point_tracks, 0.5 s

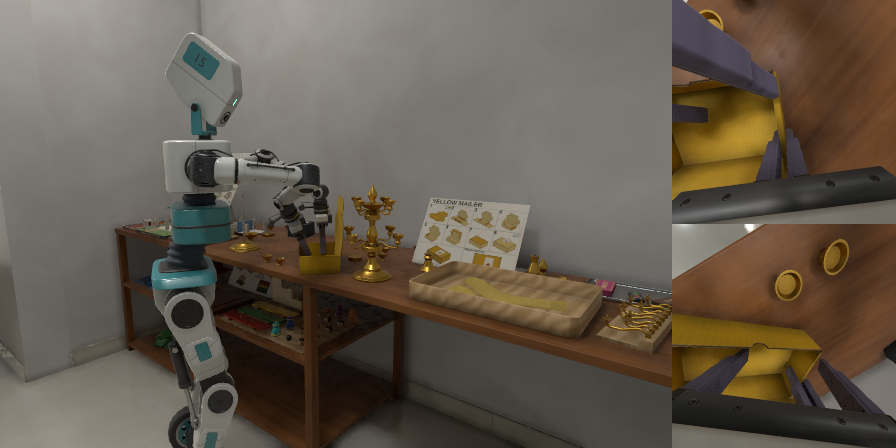R -125 98 1832, 31 73 61, -28 -54 79, 127. L -56 117 1909, 5 98 18, -9 -17 98, 9. Base. Camera 483, 0 -99 -17
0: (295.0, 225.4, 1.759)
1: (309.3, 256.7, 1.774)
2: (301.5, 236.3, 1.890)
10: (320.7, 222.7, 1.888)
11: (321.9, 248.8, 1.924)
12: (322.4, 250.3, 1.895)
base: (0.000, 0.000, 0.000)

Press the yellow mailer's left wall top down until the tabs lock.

0: (295.0, 227.7, 1.763)
1: (309.2, 259.1, 1.774)
2: (301.5, 239.4, 1.893)
10: (320.7, 224.7, 1.891)
11: (321.7, 250.8, 1.925)
12: (322.1, 252.3, 1.898)
